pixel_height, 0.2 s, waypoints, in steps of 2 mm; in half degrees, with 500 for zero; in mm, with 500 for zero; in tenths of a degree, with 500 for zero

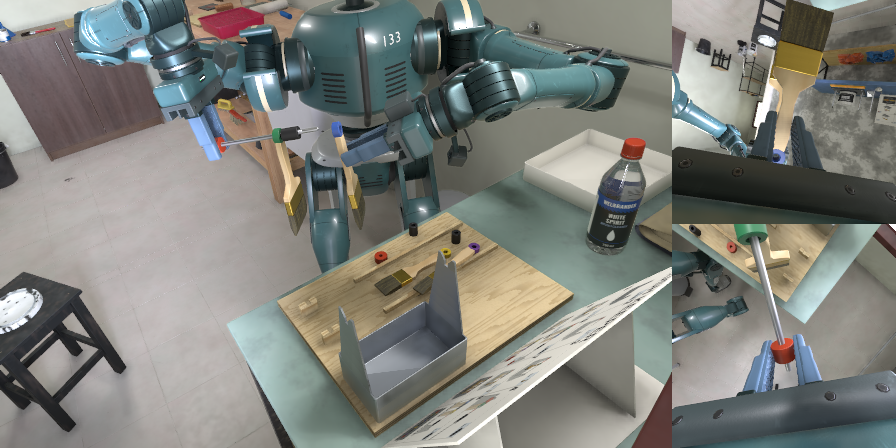R -228 318 644, 13 99 -5, -17 -2 -98, 23. L -18 335 608, -90 40 16, -17 0 -99, 19. Base. Camera 1433, -8 61 79, 99 13 0

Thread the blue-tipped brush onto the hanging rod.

R216146558500500500477 L337149552500500500481 B500500500
